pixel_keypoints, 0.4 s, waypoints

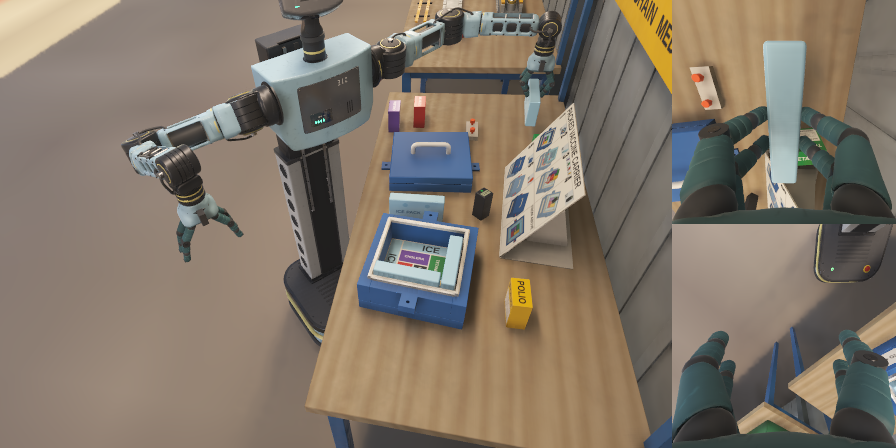R -298 38 1044, 10 71 70, 85 -43 32, 112, tips 19 -66 131, 19 66 131, -19 66 131, -19 -66 131. L 685 -461 1518, 10 71 70, 96 13 -27, 28, tips 19 22 131, 19 -22 131, -19 -22 131, -19 23 131. Base. Camera 991, -10 -71 -70

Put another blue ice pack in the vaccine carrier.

R359466500348541500400504500 L693246443690300447681300445t500485495i500522491m500523490r500477491 B500500500
